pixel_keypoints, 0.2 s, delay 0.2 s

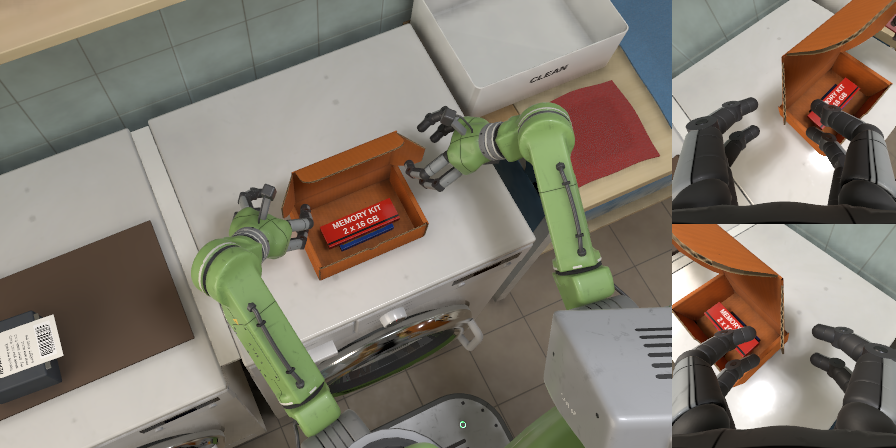R 150 -127 1258, -65 3 76, 34 -89 32, 58, tips 18 -37 138, 18 38 139, -18 39 138, -18 -37 139. L -93 -21 1202, 22 -35 91, 93 35 -9, 58, tips 18 37 146, 18 -37 147, -18 -38 146, -18 36 146. Base. Camera 1274, 0 -37 -93

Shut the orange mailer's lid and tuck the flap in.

R662364495603422489601353483t500497502i500502502m500501502r500498502 L395533484451519481414469480t500502500i500498500m500498501r500503500 B500500500
